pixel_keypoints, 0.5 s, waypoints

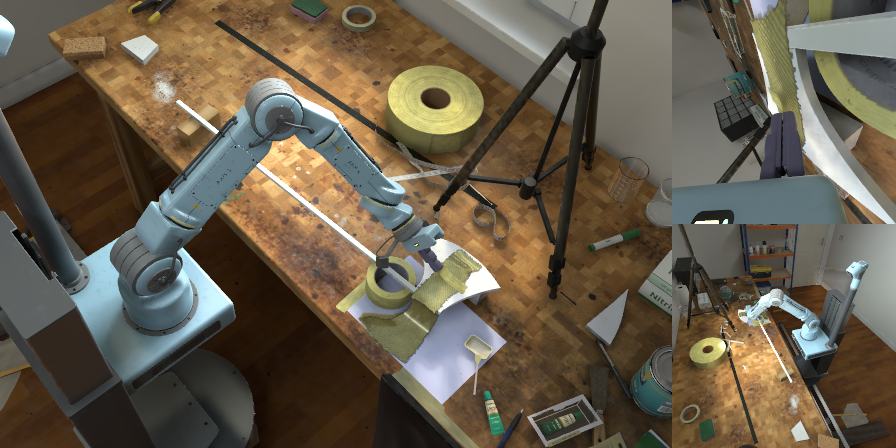R 219 90 1618, 62 78 12, -42 19 89, 0. Base. Camera 2299, 3 -58 -82

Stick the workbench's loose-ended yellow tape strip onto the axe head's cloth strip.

R565497500603558496594562504 B500499500
